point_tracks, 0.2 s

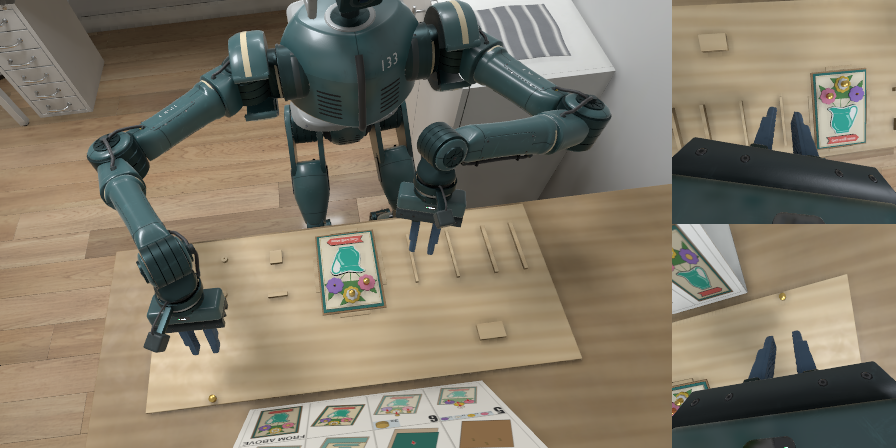R -227 211 770, 8 76 65, -99 10 1, 24. L 159 39 822, -2 76 65, -98 -15 15, 22. Base. Camera 851, -5 -50 -86
0: (183.2, 300.1, 0.692)
1: (216.8, 343.3, 0.770)
2: (191.5, 345.8, 0.770)
10: (431.7, 191.9, 0.745)
11: (409.7, 242.5, 0.825)
12: (432.5, 246.1, 0.819)
base: (0.000, 0.000, 0.000)

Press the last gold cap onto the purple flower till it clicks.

0: (182.9, 322.4, 0.683)
1: (215.9, 365.4, 0.759)
2: (190.3, 366.6, 0.760)
10: (455.6, 181.9, 0.751)
11: (433.3, 233.4, 0.832)
12: (456.2, 235.3, 0.828)
